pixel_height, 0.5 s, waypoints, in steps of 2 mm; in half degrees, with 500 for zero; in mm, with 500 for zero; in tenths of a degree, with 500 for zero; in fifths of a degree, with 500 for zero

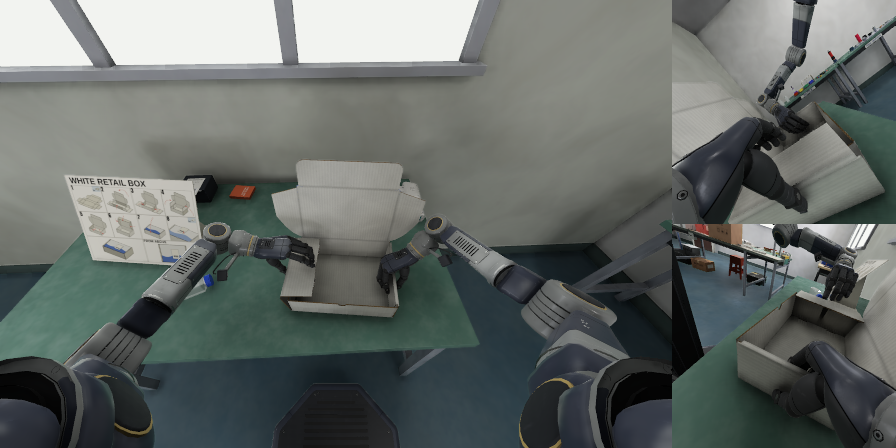R 168 657 316, -9 92 -38, -99 -10 -3, 5, tips 16 32 124, 21 53 125, 4 52 125, -13 50 122, -28 50 109. L -111 585 351, 56 83 -2, -83 56 3, 86, tips 15 9 124, 21 -93 126, 4 -90 125, -12 -90 122, -28 -93 108. Base. Head 0 48. Camera 1452, 0 75 67, 100 0 0

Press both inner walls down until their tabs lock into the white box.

R389288397500500500495t499507498i499491496m500500499r501498499l500500500 L298266433500500500454t501465502i499511501m500509499r500503500l500504501 B500500500
